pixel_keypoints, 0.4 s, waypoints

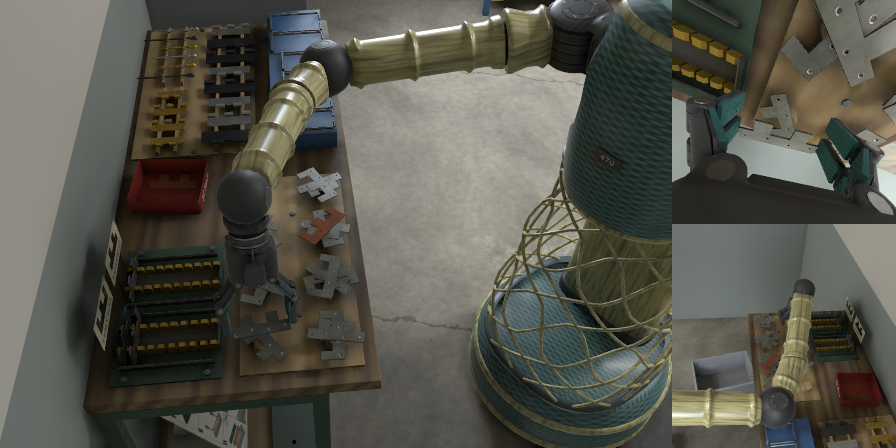R -133 163 1177, 5 89 45, 97 -15 18, 99. Camera 1038, -1 -67 -74

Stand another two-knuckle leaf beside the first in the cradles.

R397528485357616487412586524
